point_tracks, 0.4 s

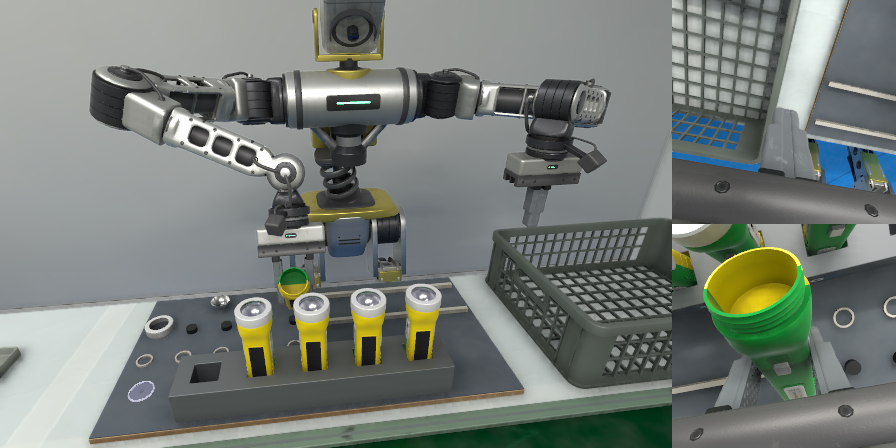R -69 122 654, 6 99 12, -99 7 -9, 38. L 355 -9 691, 2 90 44, -99 6 -9, 0. Base. Camera 520, -2 -90 -44
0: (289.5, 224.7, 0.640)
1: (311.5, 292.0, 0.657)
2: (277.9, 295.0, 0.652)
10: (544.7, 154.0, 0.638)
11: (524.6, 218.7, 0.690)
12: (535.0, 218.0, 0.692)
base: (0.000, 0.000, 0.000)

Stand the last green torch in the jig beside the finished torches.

0: (233.0, 222.4, 0.633)
1: (251.1, 293.1, 0.599)
2: (217.6, 296.2, 0.594)
10: (544.4, 153.9, 0.638)
11: (524.4, 218.5, 0.690)
12: (534.8, 217.8, 0.692)
